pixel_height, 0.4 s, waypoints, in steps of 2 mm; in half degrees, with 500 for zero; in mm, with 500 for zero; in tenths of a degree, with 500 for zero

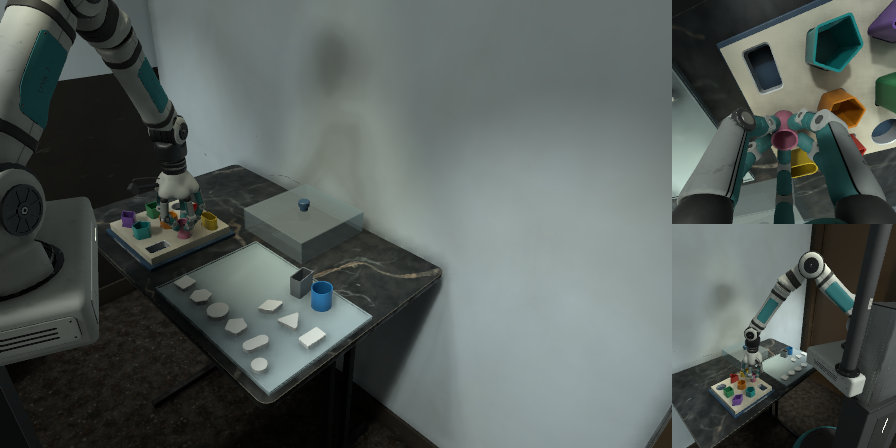R -372 632 1034, 0 100 1, 45 -1 89, 27, tips 0 -21 146, 20 -7 146, 13 18 146, -13 18 146, -20 -6 146. Base. Camera 1455, 2 51 86, 100 -4 0

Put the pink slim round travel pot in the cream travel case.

R182225407500500500485t500509496i487504494m492488494r508489494l512504494 B500500500
